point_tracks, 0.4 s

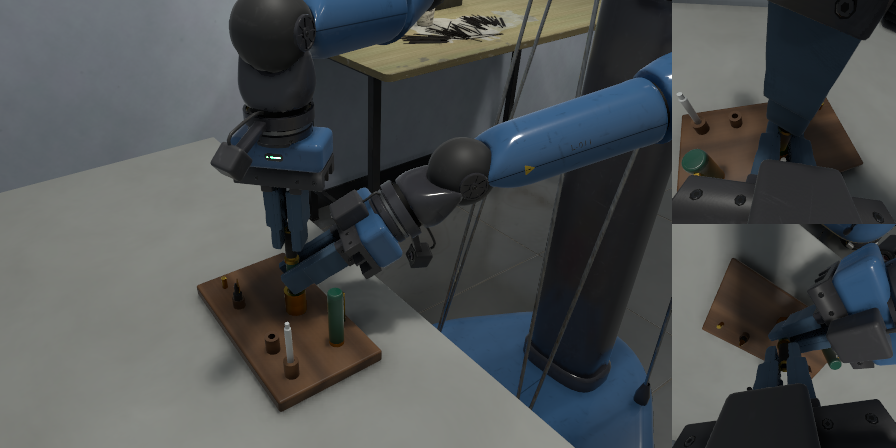R -51 12 628, 3 84 54, 97 11 -22, 12. L -48 58 658, -84 52 16, -17 -53 83, 13. Base. Camera 473, -3 -84 -54
0: (280.2, 134.0, 0.562)
1: (275.3, 232.1, 0.631)
2: (302.5, 235.4, 0.624)
10: (381.4, 219.4, 0.639)
11: (292.2, 264.7, 0.672)
12: (295.4, 281.9, 0.644)
base: (0.000, 0.000, 0.000)

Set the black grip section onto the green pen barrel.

0: (280.1, 135.3, 0.563)
1: (269.3, 231.9, 0.634)
2: (308.6, 237.8, 0.622)
10: (381.4, 219.7, 0.639)
11: (292.7, 268.1, 0.666)
12: (294.7, 278.7, 0.649)
